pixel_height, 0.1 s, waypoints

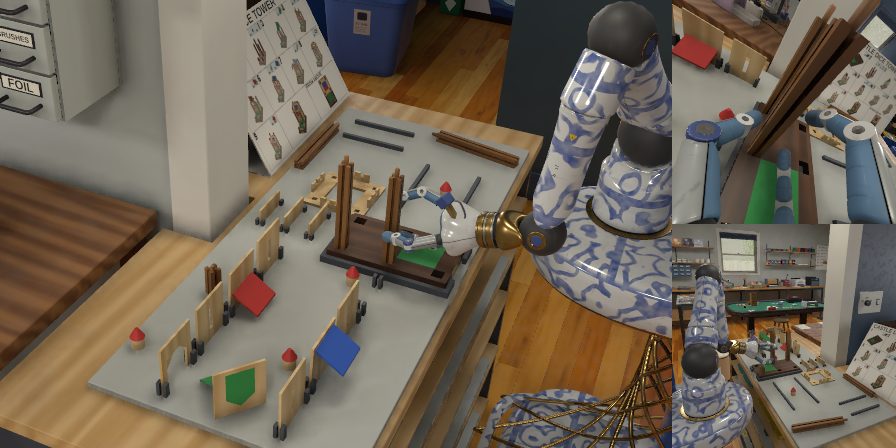R 147 887 1298, -86 28 43, 44 -1 90, 56, tips 0 -36 146, 31 18 147, -31 18 146. Base. Camera 991, 2 57 82, 100 -4 0

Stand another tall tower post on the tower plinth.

R398225103500499500501t500499500i500500500m500500500 B500499500
